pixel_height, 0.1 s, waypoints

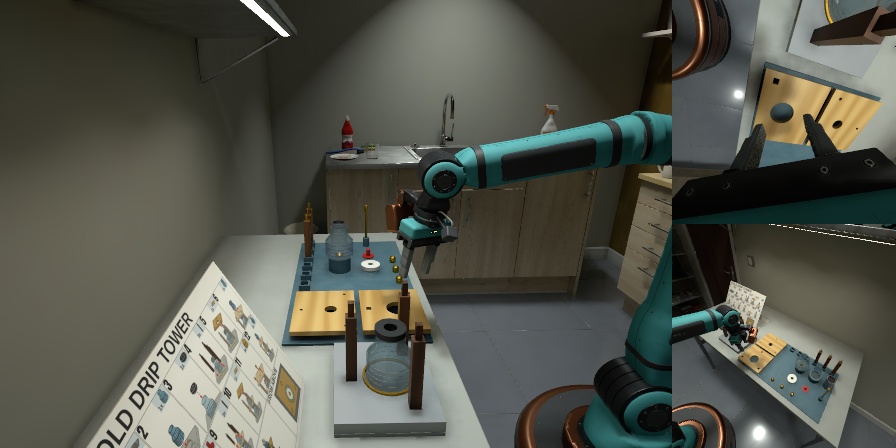R 169 403 827, -17 98 9, -86 -10 -51, 53. Camera 562, -1 33 94, 100 2 0

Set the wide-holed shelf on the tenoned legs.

R415271147496515496500
